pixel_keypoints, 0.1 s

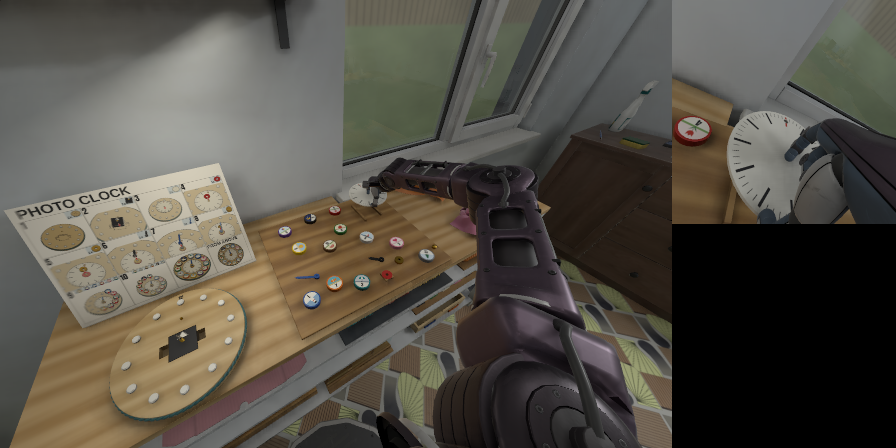R 119 -86 776, -12 67 73, -10 -74 66, 35, tips 13 8 97, 13 73 100, 5 38 53, -8 35 47, -18 35 43. Base. Camera 555, 0 -74 -68

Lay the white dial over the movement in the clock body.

R542418499534467506531456493t500510499i501490499m500500501r500500500l500500499 B492525499
